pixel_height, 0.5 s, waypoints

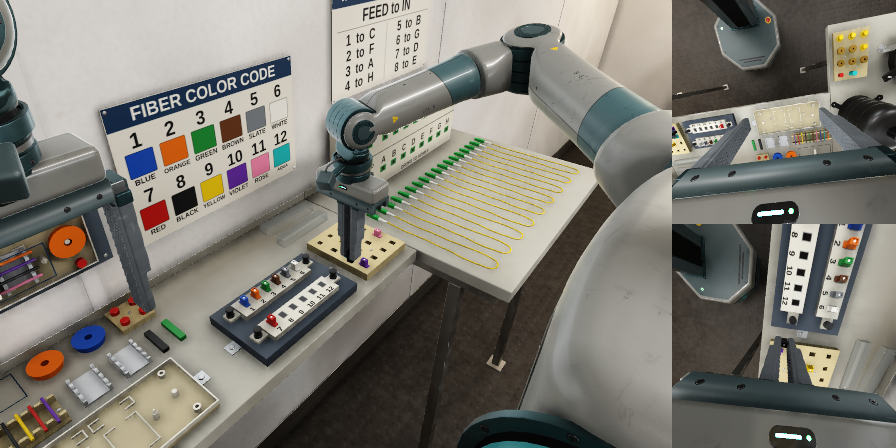R 30 552 718, 1 100 0, -77 1 64, 11. L -230 311 278, 0 100 0, -65 0 -76, 128. Base. Camera 627, 0 56 83, 100 0 0

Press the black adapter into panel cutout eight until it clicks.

R297284075500500501489 L068338316500500500500 B500500500
